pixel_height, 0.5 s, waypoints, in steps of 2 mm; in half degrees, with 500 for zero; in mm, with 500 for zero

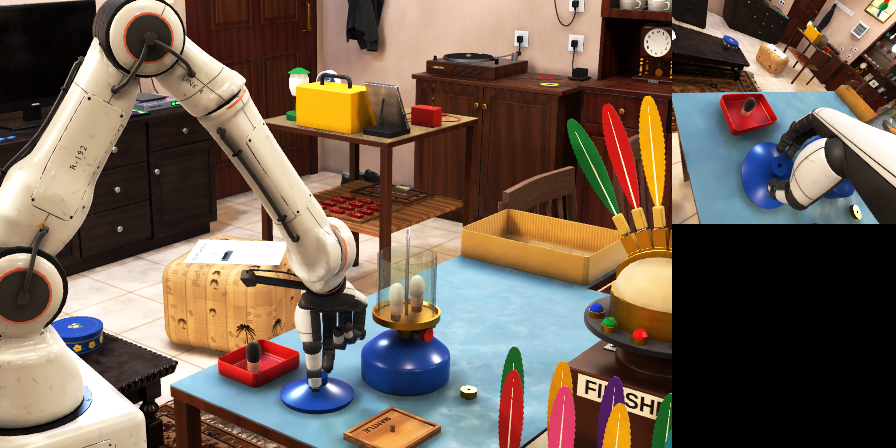R -32 719 1528, 0 100 0, 10 0 99, 50, tips 21 31 176, 34 102 178, 9 102 178, -14 57 94, -30 56 85. Camera 1549, 0 29 96, 100 0 0

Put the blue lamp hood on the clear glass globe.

R317369415500500500490t500505500i500495500m500495500r499500500l501500500
